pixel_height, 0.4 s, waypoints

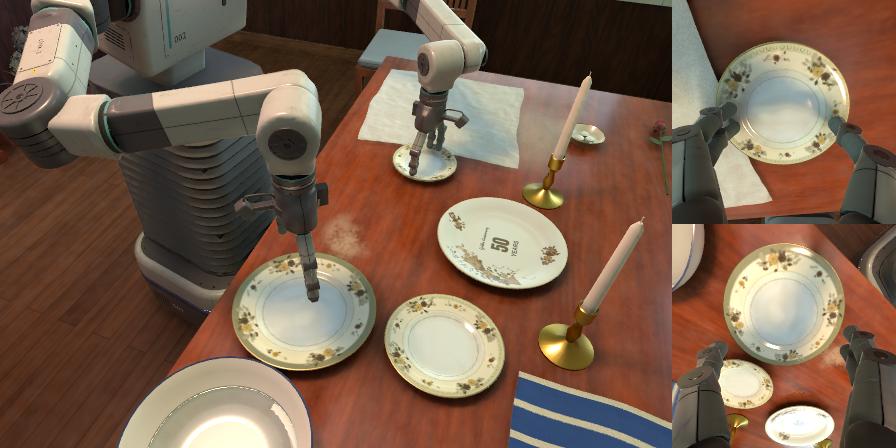R -56 563 508, 0 100 0, -31 0 95, 126, tips 0 -73 146, 12 72 147, -12 72 147. L 208 684 934, 0 100 0, -53 0 -85, 100, tips 0 59 145, 12 -59 146, -12 -58 147. Camera 714, 0 70 72, 100 0 0

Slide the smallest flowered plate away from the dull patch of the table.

R300256148500497500483t500513501i500491500m500491500 L426144061500500500499t500499500i500501501m500500500
